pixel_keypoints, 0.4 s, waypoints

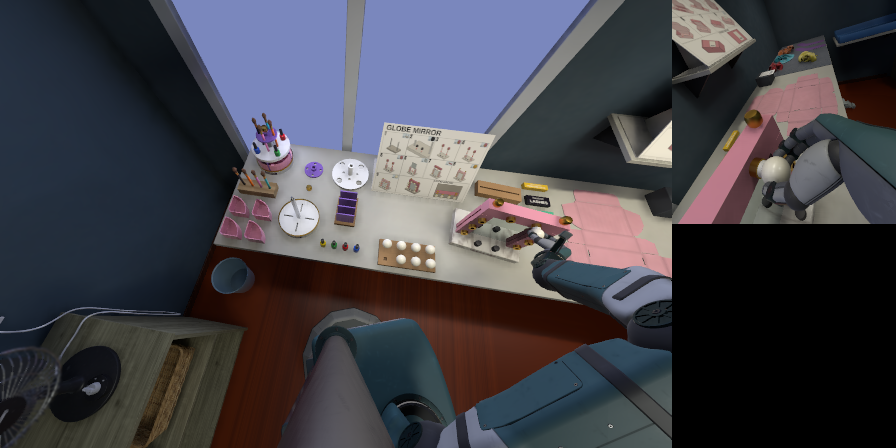R 649 38 720, 7 -53 84, 94 32 13, 29, tips 16 24 124, 24 68 125, 7 67 125. Base. Head 80 67. Camera 913, 0 -39 -92

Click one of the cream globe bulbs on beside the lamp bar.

R729554499692513498706522500t500497500i500504500m500503500 B500500500 E500500
